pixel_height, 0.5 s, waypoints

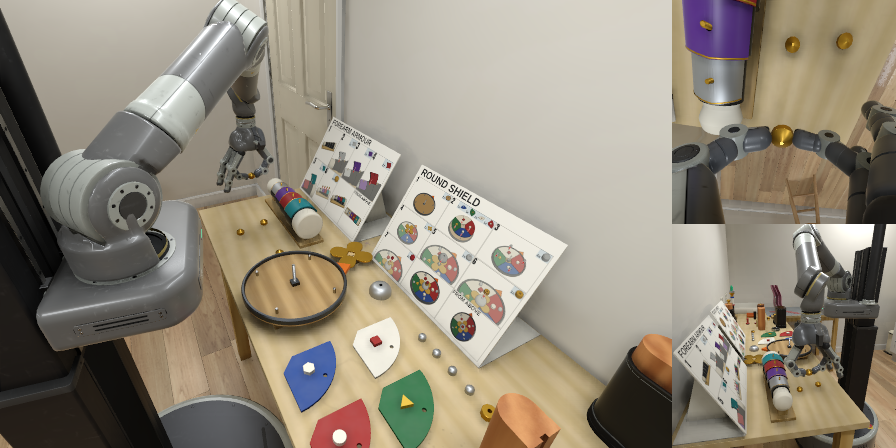R -283 525 1123, -3 100 -2, -81 -4 -59, 20, tips 0 -25 158, 30 95 176, 0 19 159, -30 96 176. Base. Camera 657, 0 53 85, 100 0 0

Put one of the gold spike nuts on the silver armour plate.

R278175132500459500485t500503499i500500500m500495498r500500500 B500500500
